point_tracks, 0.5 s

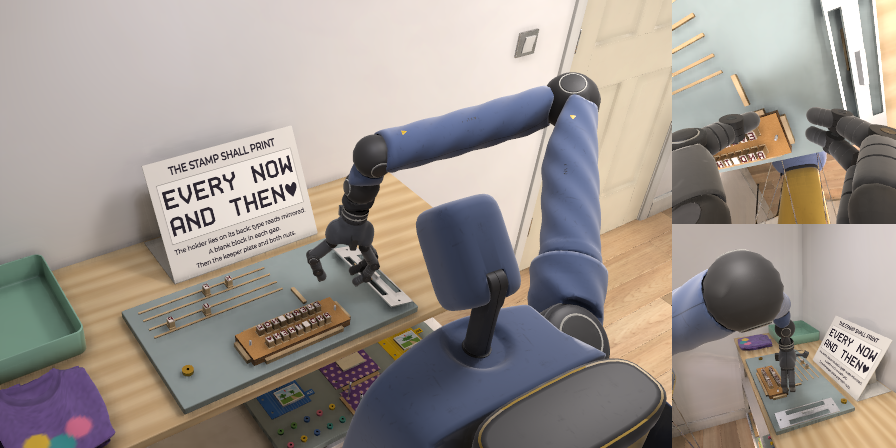R 7 124 1872, -18 78 60, 97 4 25, 58, tips 0 -43 169, 15 36 162, -15 40 170. Base. Camera 1310, 6 -80 -60
0: (347.9, 236.3, 1.801)
1: (322.1, 274.9, 1.863)
2: (353.9, 275.6, 1.882)
3: (0.000, -0.043, 0.169)
4: (0.015, 0.036, 0.162)
5: (-0.015, 0.040, 0.170)
base: (0.000, 0.000, 0.000)

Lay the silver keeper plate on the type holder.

0: (366.9, 223.8, 1.846)
1: (341.7, 259.2, 1.915)
2: (366.2, 270.8, 1.899)
3: (0.000, -0.036, 0.164)
4: (0.015, 0.034, 0.161)
5: (-0.015, 0.035, 0.165)
